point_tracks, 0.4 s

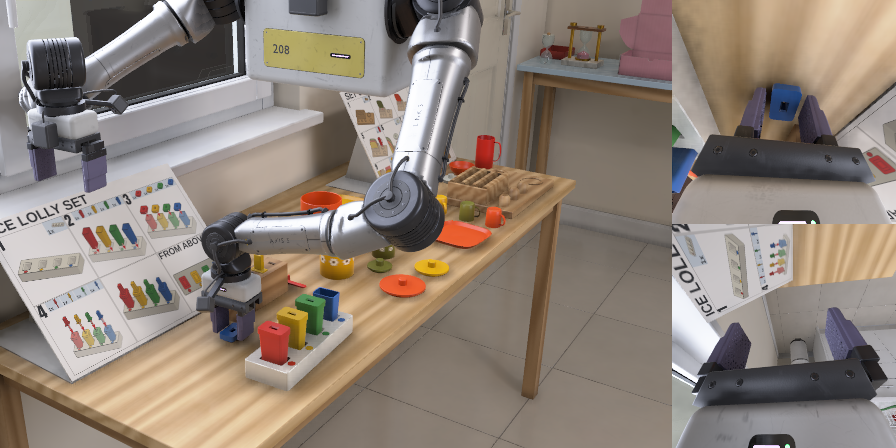R -410 -74 1250, -1 92 38, 88 19 -44, 94. L -184 183 1455, -1 93 38, -87 -19 44, 43. Base. Camera 747, 1 -92 -38
0: (59.6, 98.4, 1.205)
1: (41.8, 169.0, 1.275)
2: (96.4, 181.3, 1.225)
10: (229.7, 264.7, 1.409)
11: (217.9, 321.0, 1.469)
12: (246.6, 329.8, 1.441)
base: (0.000, 0.000, 0.000)

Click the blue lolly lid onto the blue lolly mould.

0: (59.5, 98.3, 1.204)
1: (41.7, 168.9, 1.275)
2: (96.3, 181.2, 1.225)
10: (229.9, 268.4, 1.412)
11: (223.6, 326.1, 1.466)
12: (241.1, 331.5, 1.449)
